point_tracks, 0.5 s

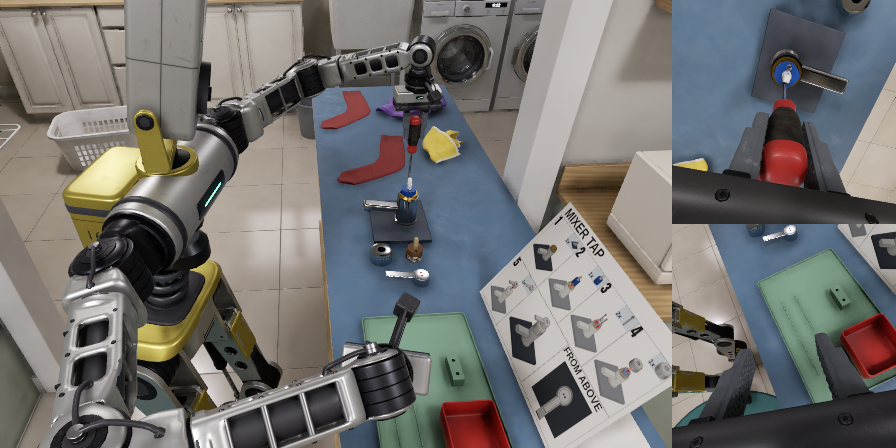R 76 197 732, 13 13 98, 98 10 -15, 55. L 199 -233 1273, 1 79 62, -100 6 -7, 29. Base. Camera 882, 0 -79 -62
0: (383.5, 369.4, 0.614)
1: (361.2, 353.0, 0.738)
2: (412.1, 360.3, 0.727)
10: (417.1, 87.3, 1.199)
11: (403.2, 132.5, 1.271)
12: (422.1, 131.6, 1.274)
base: (0.000, 0.000, 0.000)

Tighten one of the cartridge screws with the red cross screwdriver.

0: (383.9, 369.4, 0.614)
1: (361.6, 352.8, 0.738)
2: (412.5, 360.1, 0.727)
10: (417.1, 88.4, 1.201)
11: (408.5, 130.1, 1.288)
12: (416.9, 136.5, 1.260)
